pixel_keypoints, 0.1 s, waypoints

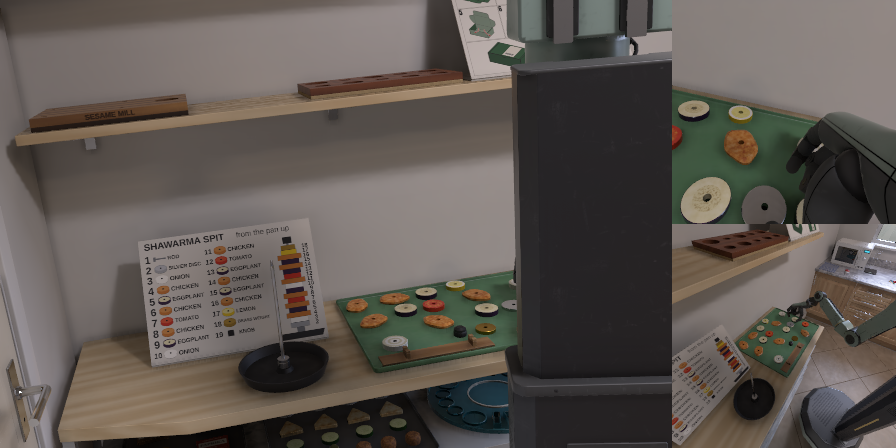R 457 153 1768, -27 92 27, 3 -27 96, 39, tips 20 16 139, 20 96 140, 8 53 89, -13 49 79. Base. Camera 1617, -9 -96 -28

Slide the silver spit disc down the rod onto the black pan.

R693545507678616509674604505t499500500i500500500m500500499r500501499 B499500500
